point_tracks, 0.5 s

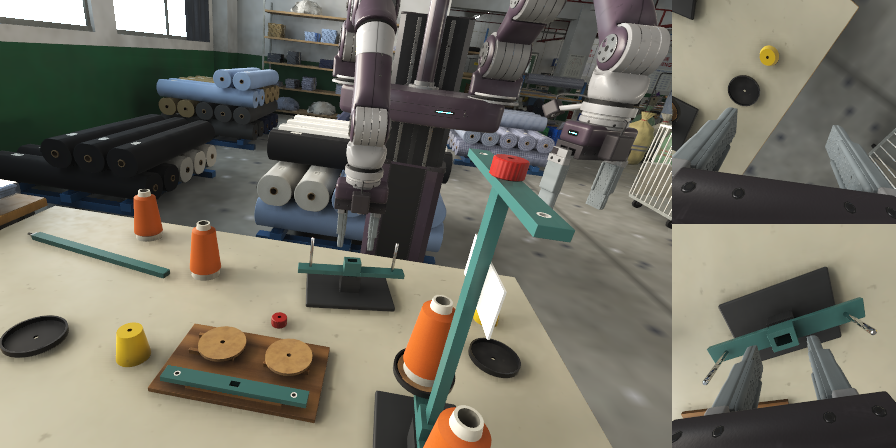R 39 33 739, -8 90 43, 99 11 -4, 48. L 389 -39 610, -10 90 42, 96 -1 26, 94. Base. Camera 460, 10 -90 -42
0: (361.7, 182.6, 0.687)
1: (337.7, 237.5, 0.740)
2: (371.9, 241.5, 0.737)
10: (600.6, 125.2, 0.560)
11: (598.1, 199.1, 0.625)
12: (543.0, 198.9, 0.595)
base: (0.000, 0.000, 0.000)

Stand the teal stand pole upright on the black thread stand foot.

0: (359.7, 171.4, 0.673)
1: (341.6, 225.3, 0.742)
2: (371.7, 233.0, 0.717)
10: (600.6, 125.3, 0.559)
11: (598.2, 199.3, 0.625)
12: (543.0, 199.1, 0.595)
